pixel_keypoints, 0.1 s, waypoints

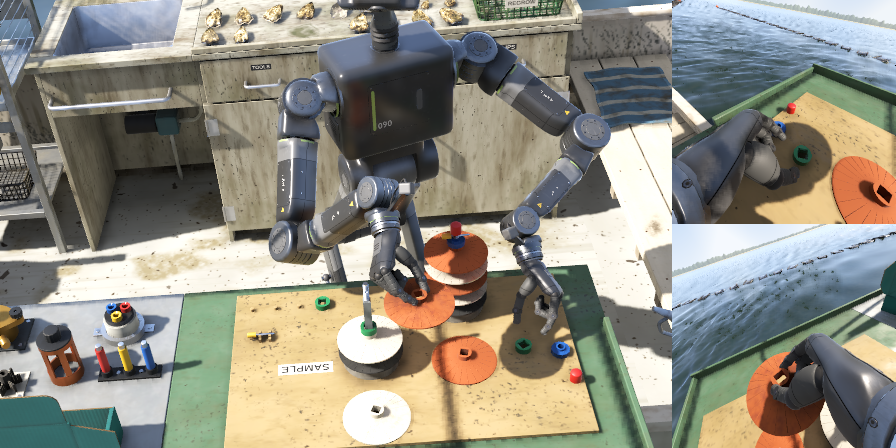R 158 137 1824, 66 75 1, -61 54 -57, 14, tips 15 25 125, 16 65 126, 7 45 63, -11 43 56, -22 42 51. L 424 216 2025, -33 94 4, -82 -31 47, 30, tips 15 -16 125, 15 -78 126, 7 -44 74, -10 -40 66, -21 -39 60. Base. Camera 1538, -8 -77 -64

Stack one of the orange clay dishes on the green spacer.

R526518506567585502562593507t501516496i502485495m500500500r501499501l501500500 L712569500681639501706654499t500501500m500500499r500500500l500500500 B500500500
